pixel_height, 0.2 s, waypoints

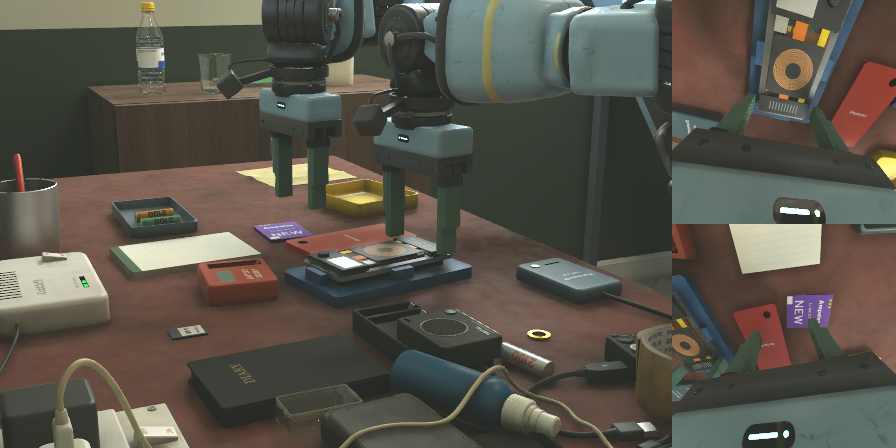R -44 238 1042, -1 100 0, -56 0 83, 65. L 90 258 928, 0 100 0, -56 0 83, 77. Camera 300, 0 26 97, 100 0 0

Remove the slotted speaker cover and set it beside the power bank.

R299191061500500500500 L419234040500501499482
